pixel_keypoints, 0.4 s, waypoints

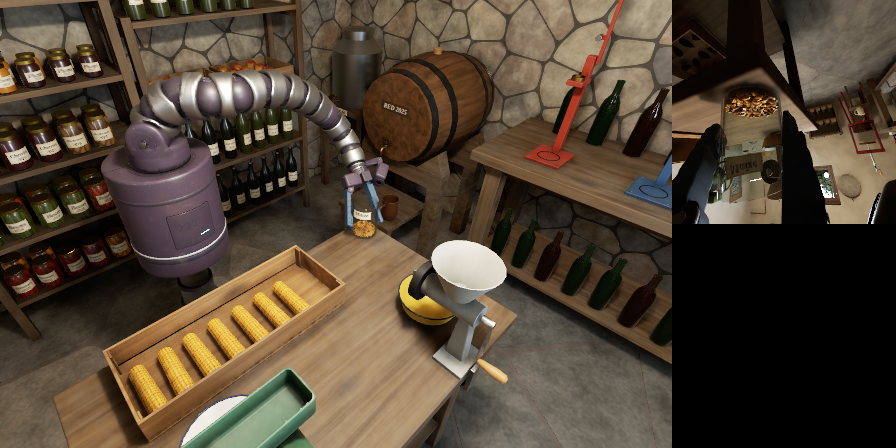R 144 -12 1297, 34 93 -16, 90 -26 36, 98. Camera 820, 1 -80 -60

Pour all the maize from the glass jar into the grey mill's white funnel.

R529439491528493492555481489
